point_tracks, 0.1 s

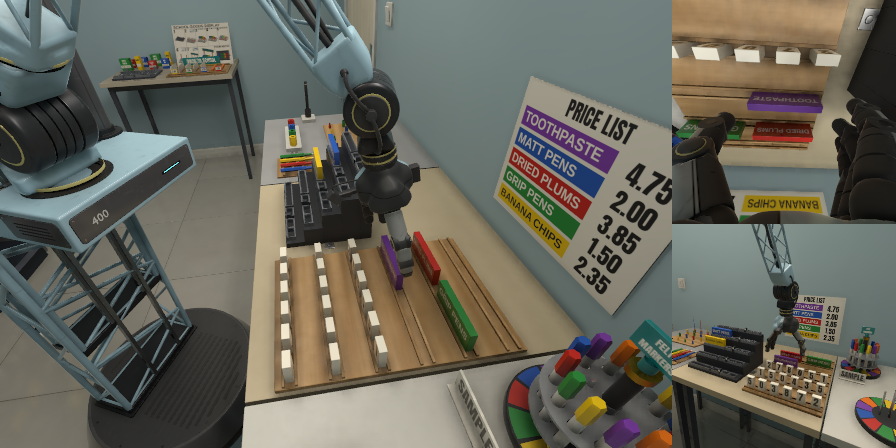R 115 28 652, 23 75 62, -14 -60 78, 135, tips 0 -80 176, 30 91 178, 0 78 178, -30 90 178. Base. Camera 525, -3 -79 -61
0: (383.6, 188.2, 0.578)
1: (403.8, 263.6, 0.591)
2: (381.9, 214.4, 0.713)
3: (0.000, -0.080, 0.176)
4: (0.030, 0.091, 0.178)
5: (0.000, 0.078, 0.178)
6: (-0.030, 0.090, 0.178)
base: (0.000, 0.000, 0.000)

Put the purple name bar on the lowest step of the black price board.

0: (382.7, 193.1, 0.586)
1: (403.2, 267.4, 0.598)
2: (381.5, 218.4, 0.720)
5: (0.000, 0.079, 0.178)
